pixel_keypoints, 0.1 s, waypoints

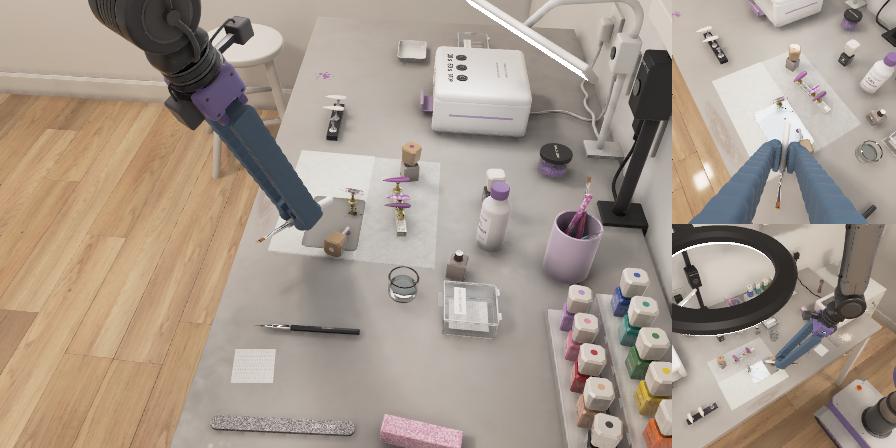R -59 -26 993, 32 48 82, 70 46 -55, 8. Camera 720, 0 -75 -66

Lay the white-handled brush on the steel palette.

R453388541467444541481449548
